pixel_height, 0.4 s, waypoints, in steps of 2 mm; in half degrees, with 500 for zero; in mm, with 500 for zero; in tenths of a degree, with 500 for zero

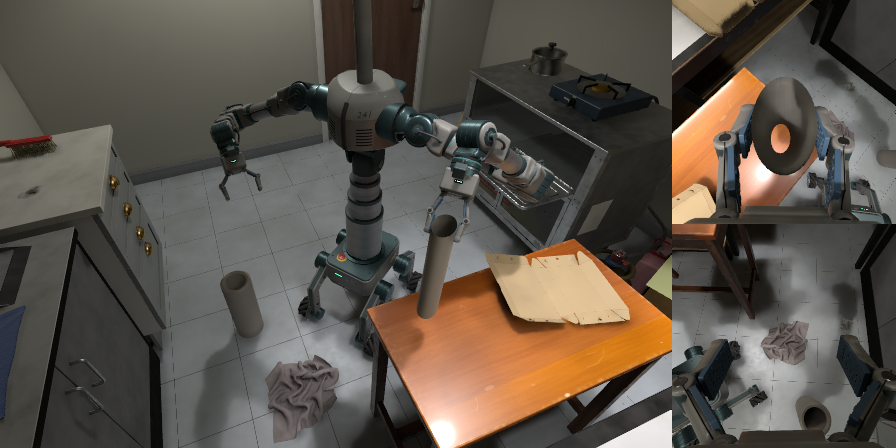R -325 772 989, 32 65 -69, -91 0 -42, 96. L 210 593 610, -35 70 -62, -87 -1 48, 52. Base. Camera 1712, -3 68 74, 100 4 0

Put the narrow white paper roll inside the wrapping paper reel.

R244194470 L441230560500500500492 B512463368
